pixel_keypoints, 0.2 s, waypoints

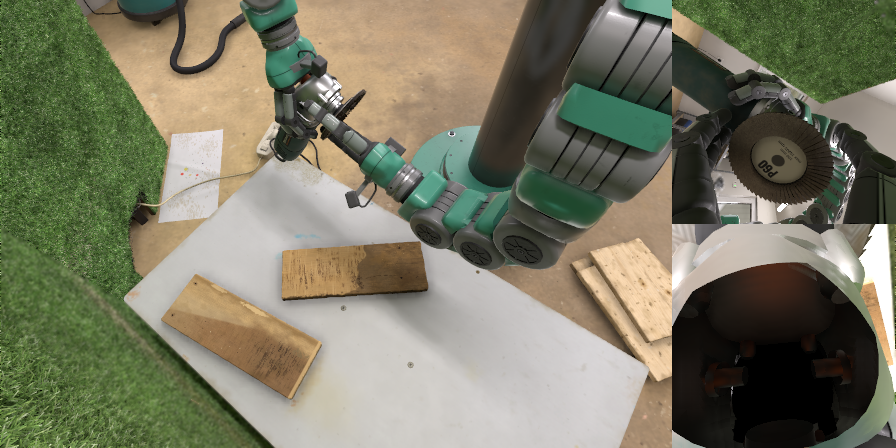R -35 -177 687, 30 65 69, -65 67 -35, 43, tips 0 -35 144, 12 21 144, -12 29 147. L -19 -166 620, -76 -64 11, -18 5 -98, 116, tips 0 66 146, 12 -65 147, -12 -68 146. Camera 856, -6 -50 -86

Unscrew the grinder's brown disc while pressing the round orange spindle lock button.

R453249493488334491469358498t500531490i500483493m500473490 L551412498484327494501355502t500500500i500499500m500502500
